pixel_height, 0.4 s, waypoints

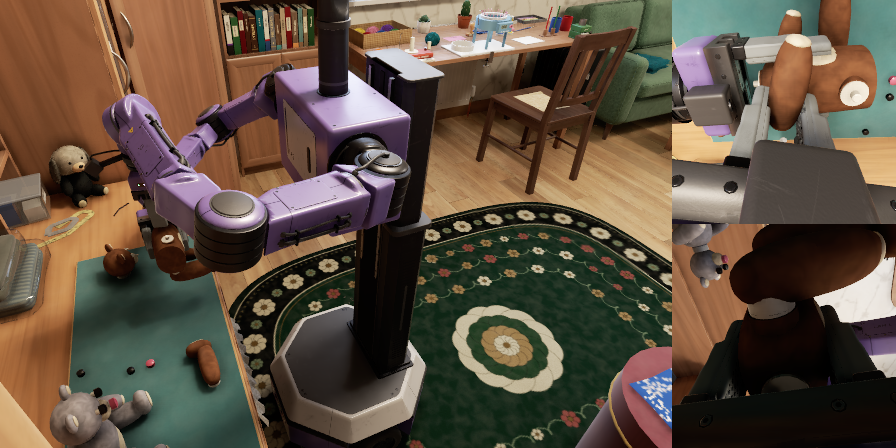R -346 596 699, 41 1 -91, 91 2 41, 56. L -357 540 729, -1 100 2, 14 2 -99, 25. Base. Camera 757, 0 61 79, 100 0 0

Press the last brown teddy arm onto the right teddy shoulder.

R166240173498500499491 L160218212498500499475 B500500499
